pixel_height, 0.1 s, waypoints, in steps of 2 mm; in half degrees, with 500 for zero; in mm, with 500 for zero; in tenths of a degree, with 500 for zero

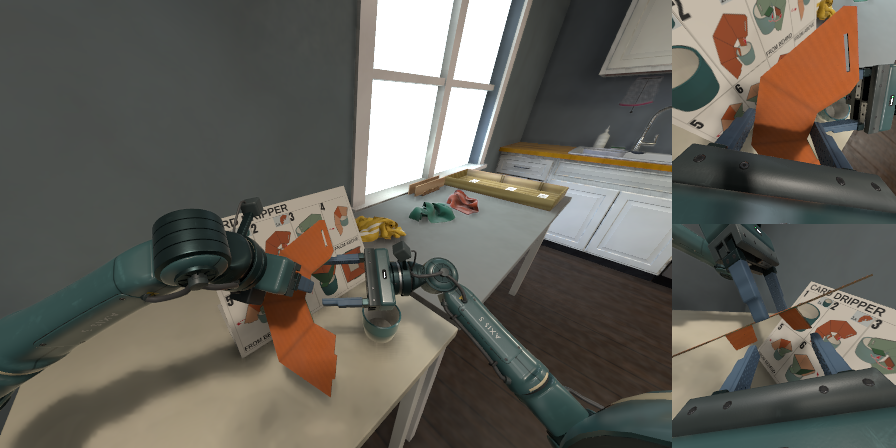R -14 305 341, -100 8 3, -2 -50 86, 72. L -90 281 313, 25 75 61, 94 -3 -35, 77. Base. Camera 1284, 0 46 89, 100 0 0

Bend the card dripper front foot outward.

R332269494476489489467 L280277506508518520493 B500500500
